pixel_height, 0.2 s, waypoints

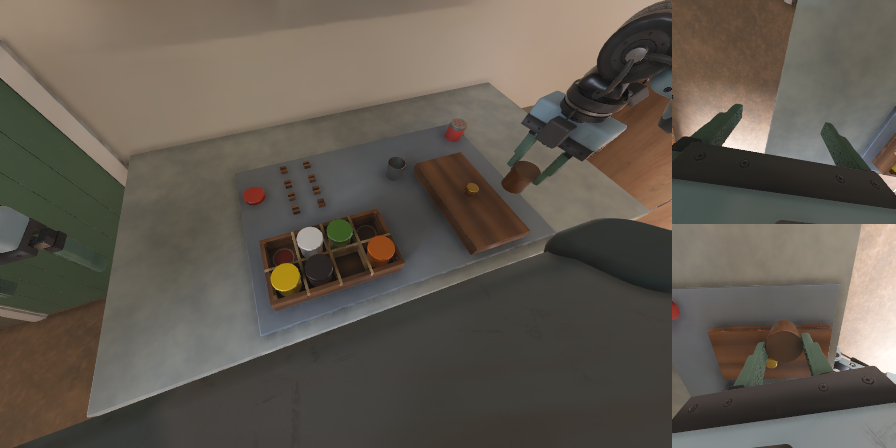R 373 337 336, 0 100 0, 50 0 -86, 47. L -421 339 122, 0 100 -1, 95 0 32, 110. Base. Head -19 58. Camera 459, 0 85 53, 100 0 0

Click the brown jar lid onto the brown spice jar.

R487174132499481500490 L050274119501500500500 B500500500 E502497
